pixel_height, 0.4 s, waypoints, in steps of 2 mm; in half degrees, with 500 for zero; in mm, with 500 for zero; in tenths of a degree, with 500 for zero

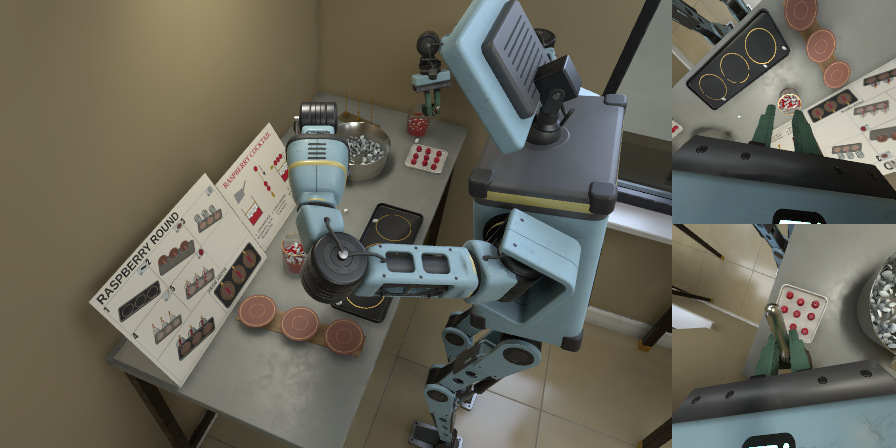R 325 940 1364, 17 92 -35, -97 10 -20, 15. L -26 782 802, 0 100 0, -94 0 -35, 25. Base. Camera 1970, 1 74 68, 100 -1 0

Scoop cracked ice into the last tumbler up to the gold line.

R432106519488500499485 L319196593500499500500 B500500500
